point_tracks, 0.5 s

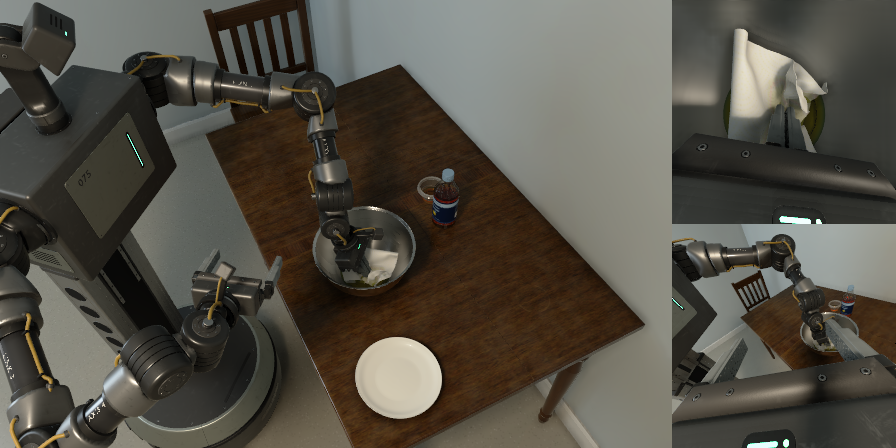R -165 67 1038, 20 -55 81, 98 10 -17, 110. L 81 127 1495, 41 66 63, -33 75 -57, 2. Camera 2016, -9 -63 -77
0: (221.8, 302.4, 0.940)
1: (211.9, 255.2, 1.048)
2: (279.3, 263.3, 1.027)
10: (347.6, 242.3, 1.419)
11: (364.4, 274.4, 1.489)
12: (366.9, 267.7, 1.501)

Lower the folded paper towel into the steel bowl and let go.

0: (221.8, 302.5, 0.940)
1: (211.9, 255.3, 1.048)
2: (279.3, 263.4, 1.027)
10: (347.7, 242.1, 1.419)
11: (363.7, 276.4, 1.484)
12: (367.7, 265.5, 1.504)
